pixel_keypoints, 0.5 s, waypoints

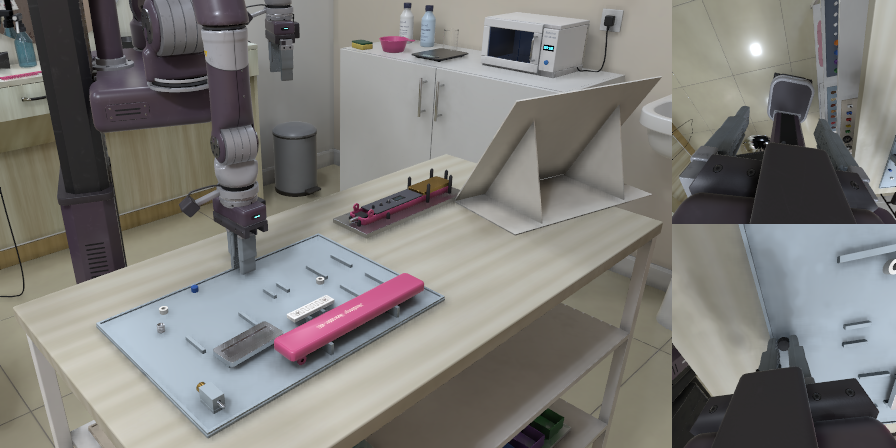R -165 69 1126, 0 90 44, 68 32 -66, 17. L -135 -377 1559, 0 90 43, 34 41 -85, 94. Base. Camera 572, 0 -90 -43

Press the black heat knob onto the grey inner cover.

R410412478410505474417511483 L443195500 B500500500
